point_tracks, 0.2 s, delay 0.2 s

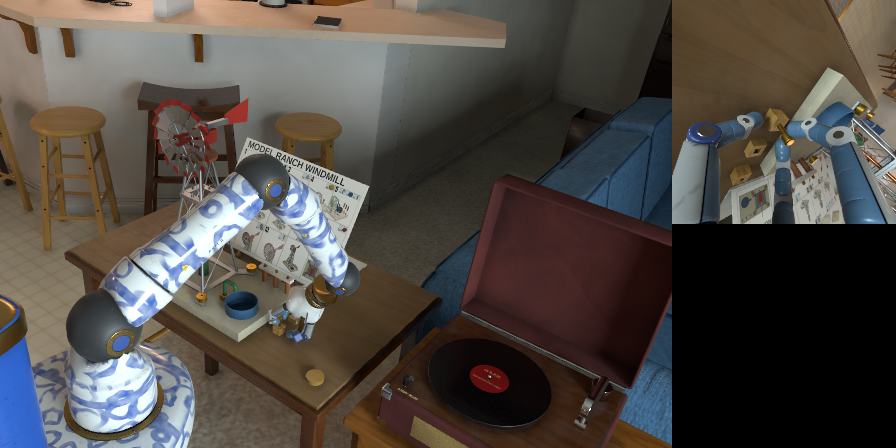R -127 225 1495, -56 45 70, -58 -81 6, 26, tips 0 -35 147, 12 6 143, -12 6 143. Base. Camera 1009, 8 -86 -51
0: (307.8, 300.5, 1.412)
1: (286.3, 327.5, 1.494)
2: (275.1, 311.4, 1.497)
3: (0.000, -0.035, 0.147)
4: (0.012, 0.006, 0.143)
5: (-0.012, 0.006, 0.143)
base: (0.000, 0.000, 0.000)

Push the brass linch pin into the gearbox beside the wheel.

0: (306.6, 299.7, 1.414)
1: (283.4, 324.0, 1.497)
2: (275.9, 313.3, 1.499)
4: (0.007, 0.004, 0.140)
5: (-0.007, 0.004, 0.140)
